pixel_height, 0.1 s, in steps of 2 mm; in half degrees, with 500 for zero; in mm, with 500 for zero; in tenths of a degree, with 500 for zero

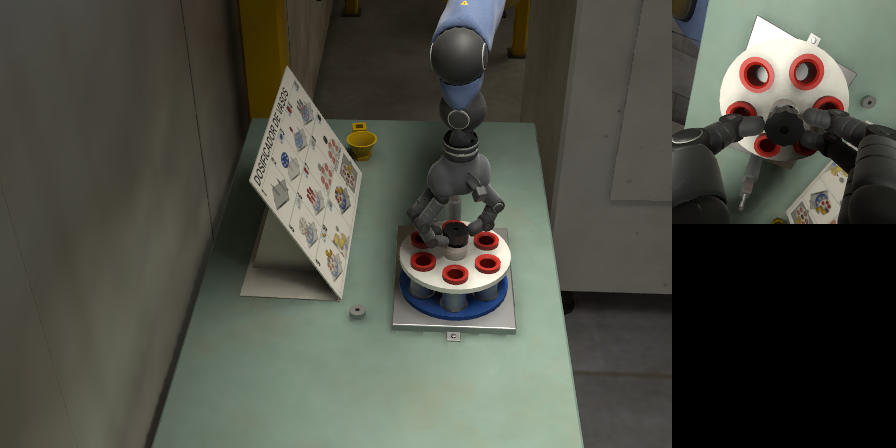R 181 1062 1370, 0 100 0, -95 0 -31, 43, tips 0 -34 159, 15 31 160, -15 31 159. Base. Camera 2009, -2 60 80, 100 3 0

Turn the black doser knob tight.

R455235475500453500507t500497500i500504501m500504501 B500500500
